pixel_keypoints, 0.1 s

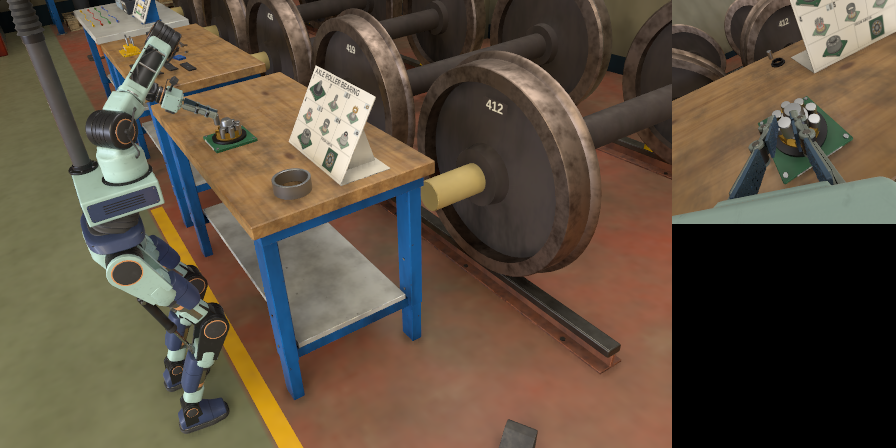R -481 -429 2134, 89 27 36, 17 54 -83, 23. Base. Camera 1730, -9 -83 -55

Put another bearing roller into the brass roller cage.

R345319501376333497375336506 B500500500
